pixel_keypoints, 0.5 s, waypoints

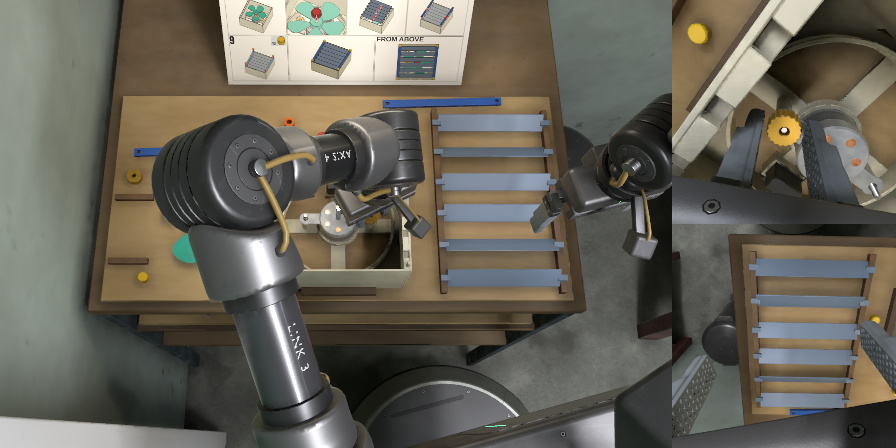R 317 -16 840, -1 31 95, -97 24 -9, 110. L 55 -16 1027, -1 31 95, -89 43 -15, 31. Base. Camera 1045, 1 -31 -95

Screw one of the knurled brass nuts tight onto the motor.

R783427500 L539442500534507496535462504 B500500500
